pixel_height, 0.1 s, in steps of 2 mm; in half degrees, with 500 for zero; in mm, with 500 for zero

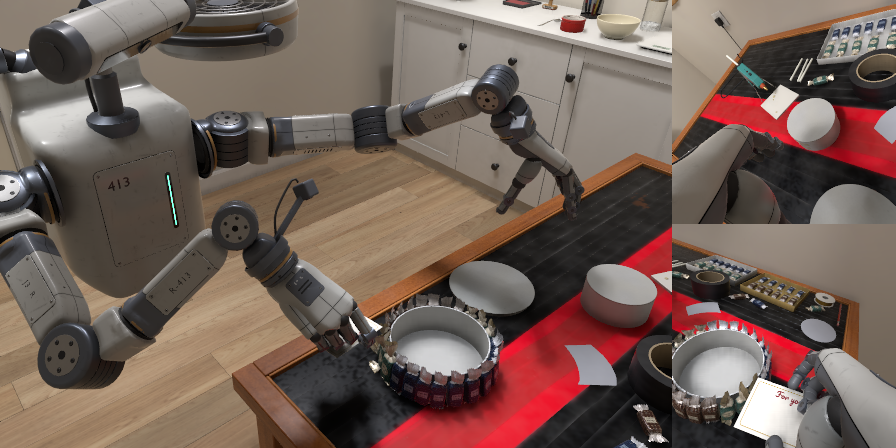R 17 572 610, 32 91 27, 69 -2 -72, 34, tips 15 13 111, 15 79 110, 6 44 69, -10 41 61, -21 40 55. L 339 516 844, -6 99 -8, -100 -6 2, 96, tips 15 12 123, 21 -106 124, 4 -106 125, -13 -107 122, -28 -104 102. Camera 1423, 0 54 84, 100 0 0

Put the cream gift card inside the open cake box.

R363322430492484496485t500503499i500497500m500500500r500500500l500500500 L536209454
